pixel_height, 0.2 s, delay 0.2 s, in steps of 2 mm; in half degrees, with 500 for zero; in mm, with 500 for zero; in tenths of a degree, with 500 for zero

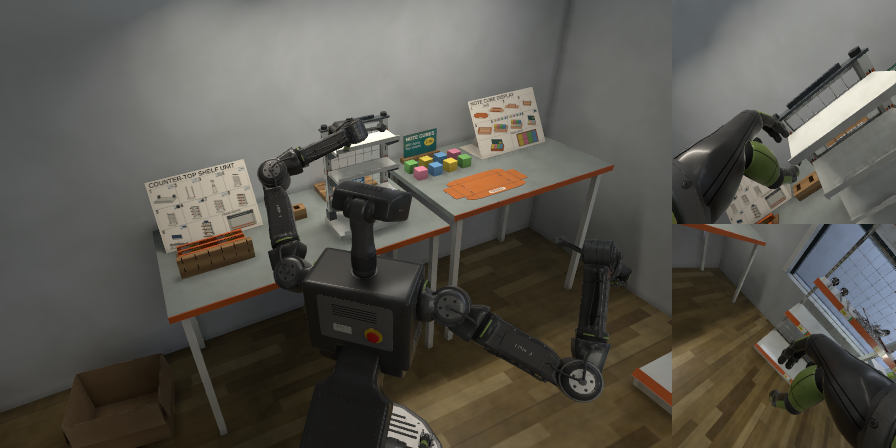R 658 860 951, 7 100 5, 78 -8 62, 42, tips 15 18 124, 24 75 125, 6 75 125, -10 40 66, -21 39 59. L -23 636 1551, -18 86 48, 26 52 -82, 47, tips 15 -19 125, 24 -81 126, 6 -81 126, -10 -40 66, -22 -39 60. Base. Camera 1798, -4 53 85, 100 7 0

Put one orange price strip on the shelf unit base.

R599288468500500500500t500499500m500501500r500500500l500500500 L317153566493498497480t500495499i500510499m500509499r500500500l500500500 B500500500
